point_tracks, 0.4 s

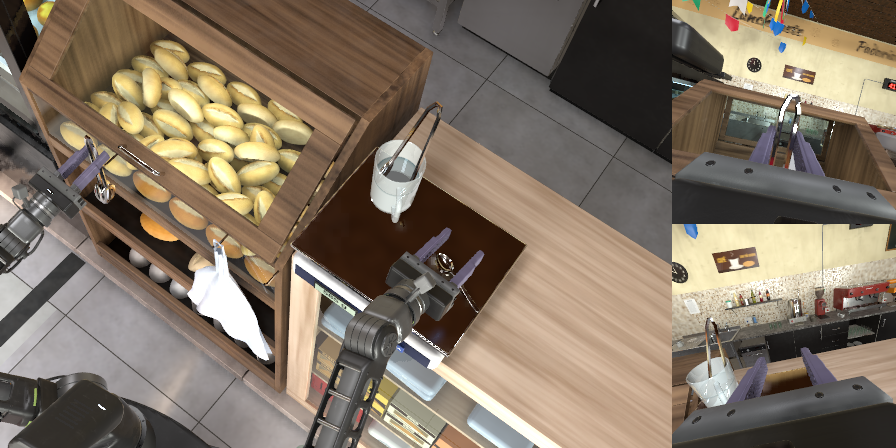R 217 41 1413, 62 -52 59, 77 56 -31, 58. L -518 -155 1756, 62 -74 26, 79 57 -24, 30. Camera 1924, 7 -46 -88
0: (420.9, 285.5, 1.342)
1: (441.1, 233.9, 1.425)
2: (477.7, 259.6, 1.401)
10: (56.4, 191.9, 1.724)
11: (104.0, 157.8, 1.750)
12: (87.4, 145.1, 1.762)

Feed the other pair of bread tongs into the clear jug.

0: (420.8, 285.5, 1.342)
1: (441.1, 234.0, 1.425)
2: (477.7, 259.6, 1.401)
10: (59.8, 177.2, 1.635)
11: (110.2, 142.1, 1.658)
12: (94.4, 129.1, 1.669)
